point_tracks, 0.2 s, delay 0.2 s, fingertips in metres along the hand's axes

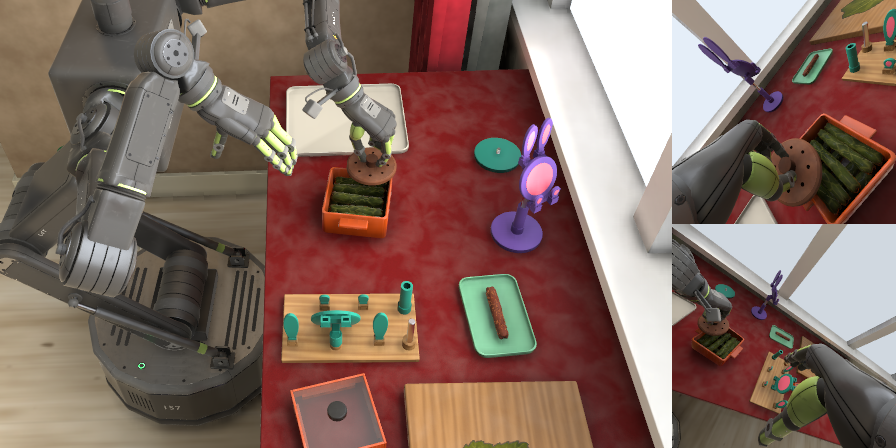R -132 -109 1173, 0 65 76, 99 9 -7, 96, tips 15 -12 123, 21 106 124, 4 106 125, -13 107 122, -28 104 102. L 71 -128 1472, 0 65 76, -92 -30 26, 9, tips 15 -30 124, 15 -62 125, 6 -45 62, -10 -42 56, -22 -41 51. Base. Camera 1142, 0 -65 -76
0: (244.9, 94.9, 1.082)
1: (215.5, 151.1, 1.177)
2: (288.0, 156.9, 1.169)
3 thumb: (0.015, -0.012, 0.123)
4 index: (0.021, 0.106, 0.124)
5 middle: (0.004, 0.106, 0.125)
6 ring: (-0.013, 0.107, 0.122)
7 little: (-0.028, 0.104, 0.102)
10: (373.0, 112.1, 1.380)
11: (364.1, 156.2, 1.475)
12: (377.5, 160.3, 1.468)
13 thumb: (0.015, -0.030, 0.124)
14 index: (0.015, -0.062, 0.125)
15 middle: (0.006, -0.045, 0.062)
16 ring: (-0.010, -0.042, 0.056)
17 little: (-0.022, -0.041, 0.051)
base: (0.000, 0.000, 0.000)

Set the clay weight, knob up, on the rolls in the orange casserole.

0: (244.8, 95.0, 1.082)
1: (215.4, 151.3, 1.177)
2: (287.9, 157.1, 1.169)
10: (357.9, 129.9, 1.351)
11: (351.9, 174.4, 1.445)
12: (361.3, 177.7, 1.439)
13 thumb: (0.017, -0.051, 0.117)
14 index: (0.018, -0.043, 0.117)
16 ring: (-0.010, -0.043, 0.056)
17 little: (-0.021, -0.041, 0.051)
